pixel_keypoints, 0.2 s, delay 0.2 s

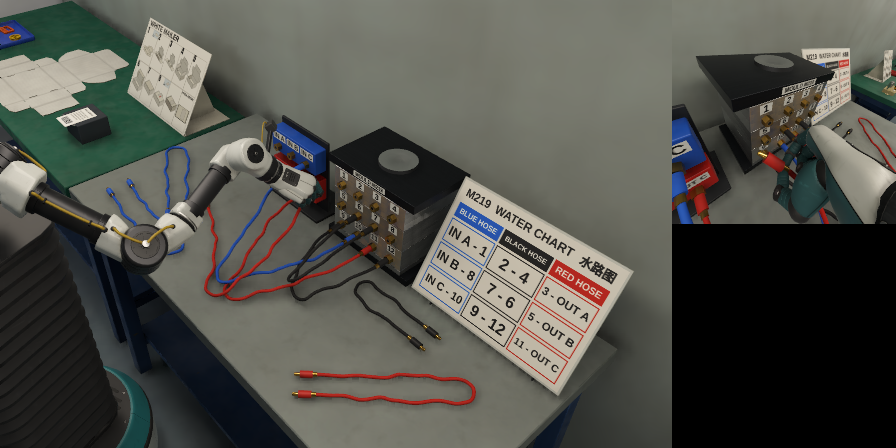R -74 -68 1630, 13 42 90, 95 20 -23, 0, tips 17 35 106, 19 55 108, 7 45 62, -10 43 56, -22 42 51. Base. Camera 2010, 1 -77 -64

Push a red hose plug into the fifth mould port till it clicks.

R462436506470468505475470505t501509495i501492495m500499500r500500500l500500500 B500500500
